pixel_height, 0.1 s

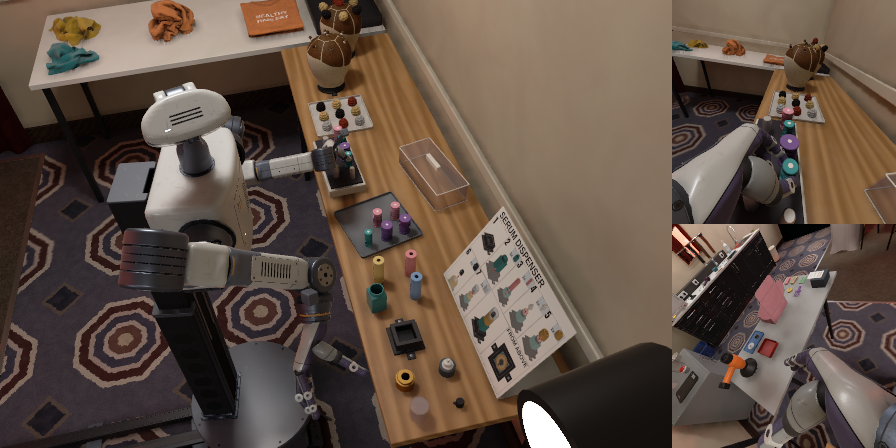R -48 1006 502, 63 51 -58, -77 41 -49, 96, tips 15 -12 123, 21 106 124, 4 106 125, -13 107 122, -28 104 102. L -32 1332 1550, 59 72 36, 53 0 -85, 10, tips 15 -29 124, 16 -64 125, 7 -44 65, -10 -43 57, -22 -42 52. Base. Camera 1439, -4 74 68, 100 5 0

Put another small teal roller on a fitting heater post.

R337391433 L345156101500500500490t501494499i501506499m500500500r500500500l501501500 B500500500
